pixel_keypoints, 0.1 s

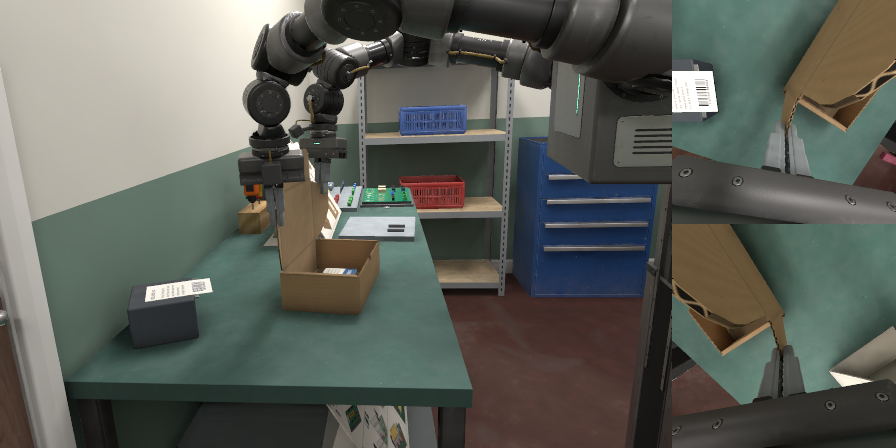R -33 -85 1161, -2 99 13, -84 -9 54, 2. L -107 -10 873, 4 93 37, 99 -7 8, 2. Base. Camera 396, -4 -97 -24

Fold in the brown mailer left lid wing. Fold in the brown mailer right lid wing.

R490371494490447496486447495 L441394502449489503441491501
